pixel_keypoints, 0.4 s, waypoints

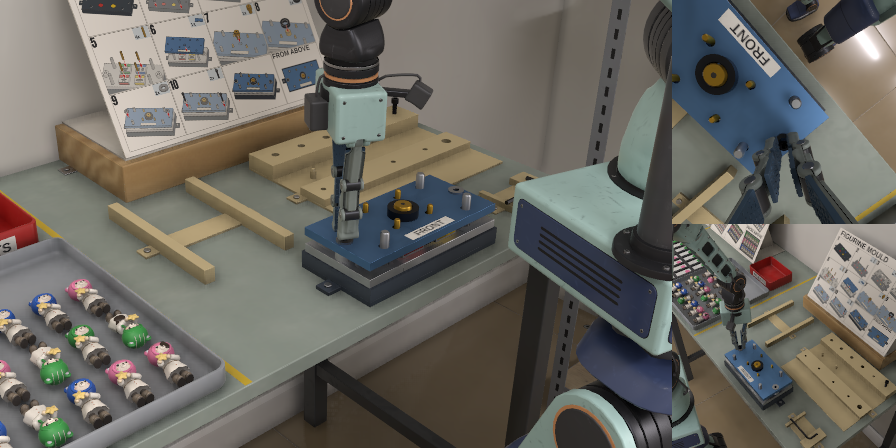R 12 -6 1148, -3 88 48, 27 47 -84, 10. Base. Camera 1436, 2 -88 -48

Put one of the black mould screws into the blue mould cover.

R512358501504480505513503497 B500500500
